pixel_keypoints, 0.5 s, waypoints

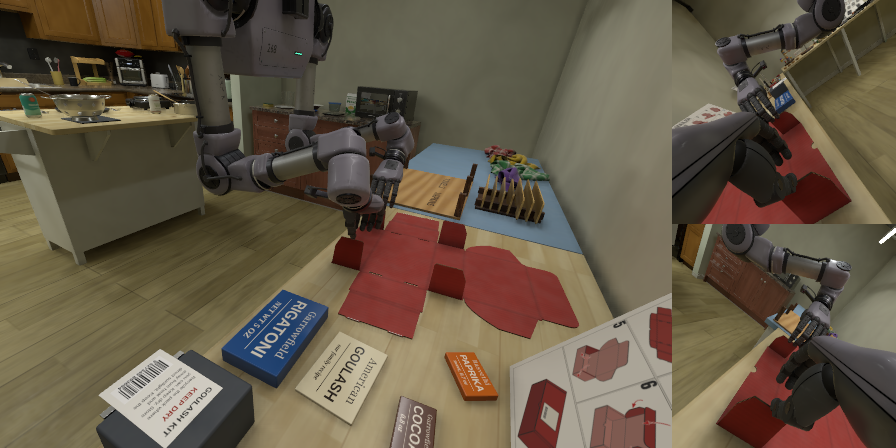R 47 16 728, -1 79 62, 38 -57 73, 22, tips 16 32 123, 22 68 126, 5 69 125, -13 69 122, -33 69 109. L 118 -57 893, -17 96 24, 34 -17 92, 20, tips 16 -33 123, 22 -68 126, 5 -68 126, -13 -69 122, -33 -69 109. Base. Camera 1241, 7 -90 -44

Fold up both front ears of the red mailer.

R519441474513517471520497485t499487502i500500500m500499500r500500500l500501500 L548403511542461518537465502t499517503i500500500m500500499r500500500l500500500 B500500500
